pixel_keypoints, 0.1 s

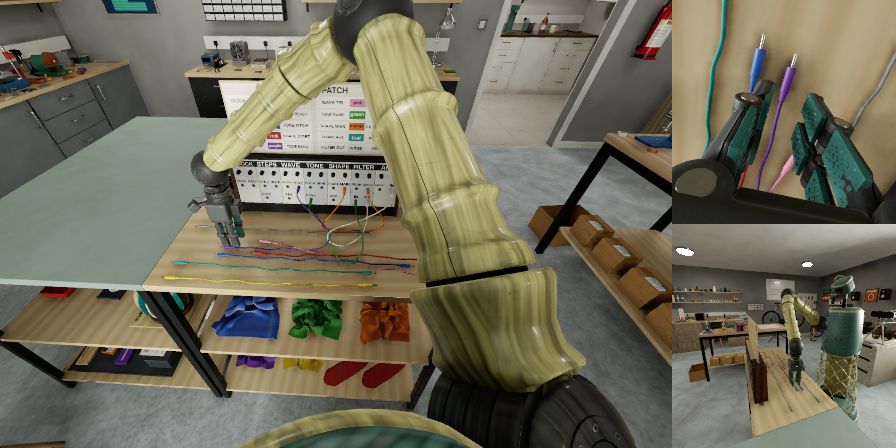R -306 37 840, 0 76 65, 7 -65 75, 28. Base. Head -37 40. Camera 622, 0 -76 -65

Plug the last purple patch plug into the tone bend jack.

R387473506395528510400514502
